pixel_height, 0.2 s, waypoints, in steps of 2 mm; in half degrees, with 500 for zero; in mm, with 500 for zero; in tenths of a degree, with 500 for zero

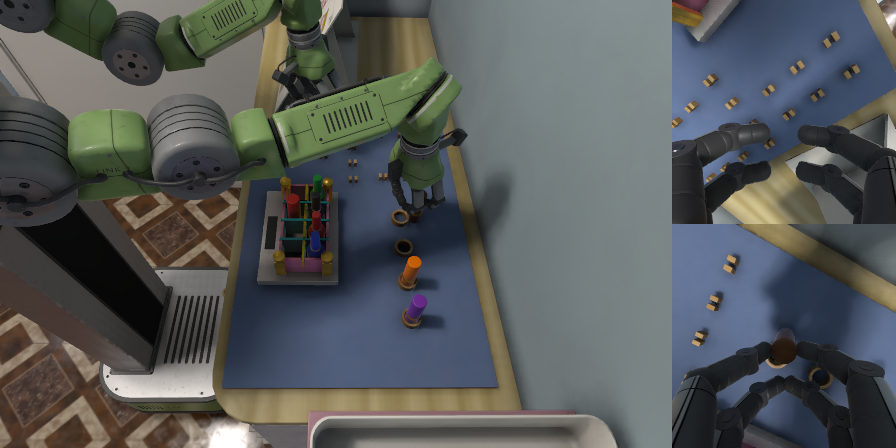R 158 603 461, 12 99 7, 48 0 -88, 20, tips 18 -17 146, 18 18 146, -18 6 146, -18 -6 146. L -23 571 676, 14 99 0, -76 11 64, 21, tips 18 18 130, 18 -19 131, -18 -19 131, -18 19 131. Base. Camera 1570, 2 83 55, 100 -2 0

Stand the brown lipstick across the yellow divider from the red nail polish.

R412198483500500500484t500510496i500485495m500485493r500517491 L318105499500500500501t500500500i500500500m500500500r500500500 B500500500
